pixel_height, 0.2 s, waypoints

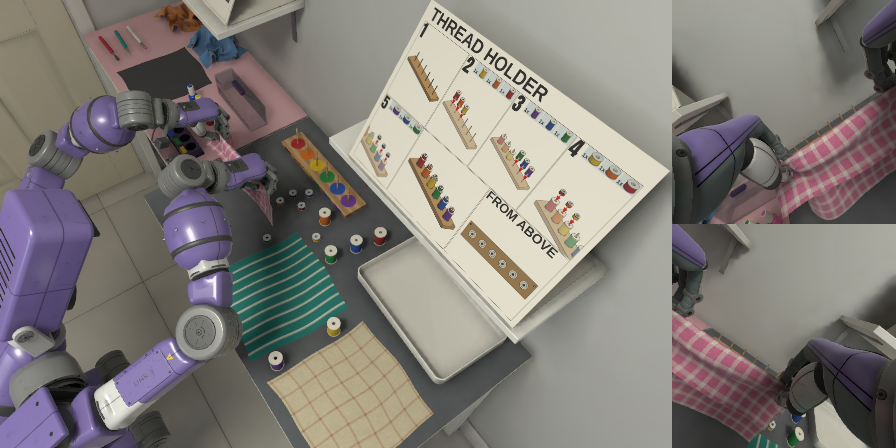R -168 884 706, 25 95 17, 77 -30 56, 1, tips 15 41 123, 21 55 125, 4 58 124, -12 53 122. L -278 884 860, 25 95 18, -78 31 -55, 0, tips 16 -40 124, 21 -55 125, 4 -56 125, -13 -51 121. Base. Camera 1081, 0 83 56, 100 0 0

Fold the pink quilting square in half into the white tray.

R261177189499500501499t500502499i500498499m500499500r500500500 L222128189499500501500t500494498i500505498m500502499r500500500 B500500500
